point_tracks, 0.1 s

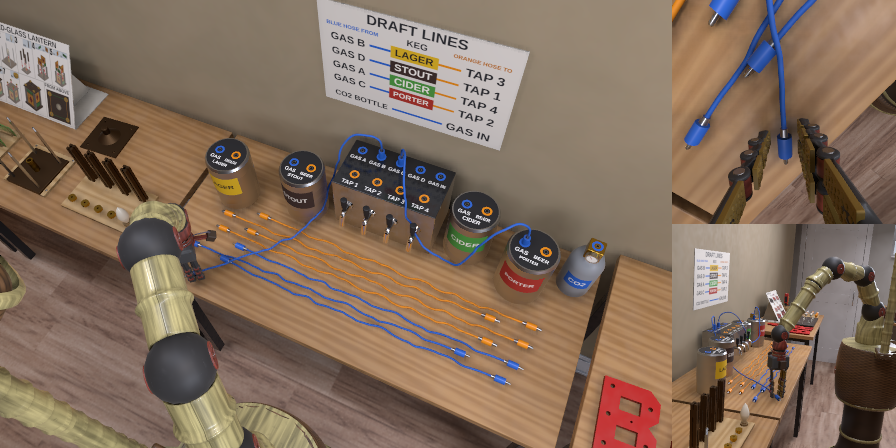R -416 135 1632, 0 53 85, 28 81 -51, 32. Base. Camera 2242, -6 -53 -85
0: (184.7, 248.8, 1.530)
1: (192.7, 261.4, 1.645)
2: (195.3, 276.5, 1.618)
base: (0.000, 0.000, 0.000)

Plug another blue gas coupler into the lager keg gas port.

0: (185.9, 250.0, 1.535)
1: (193.9, 262.4, 1.650)
2: (196.5, 277.5, 1.623)
